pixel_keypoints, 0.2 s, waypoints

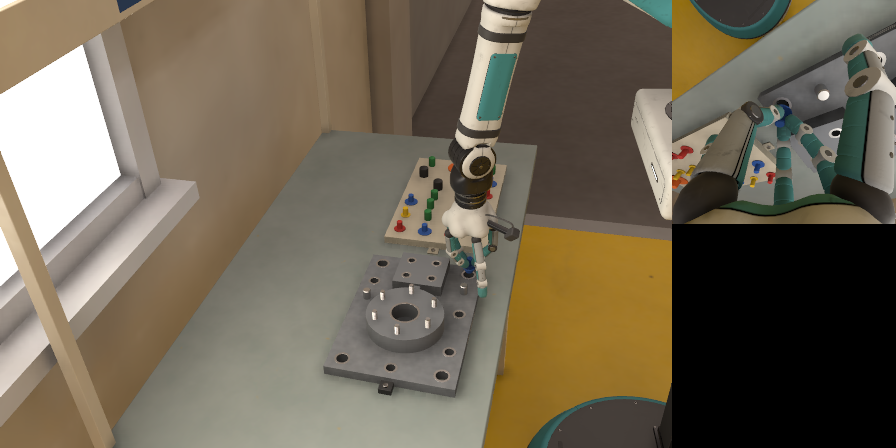R 269 72 1423, 9 78 62, -98 -4 20, 6, tips 0 -14 147, 93 -30 143, 6 6 147, -7 9 148, -93 -30 143. Base. Camera 942, -8 -82 -56

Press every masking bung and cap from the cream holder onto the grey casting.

R632488503635557503625556503t500506497i500500500m498497498r504492495l500500500 B500500500
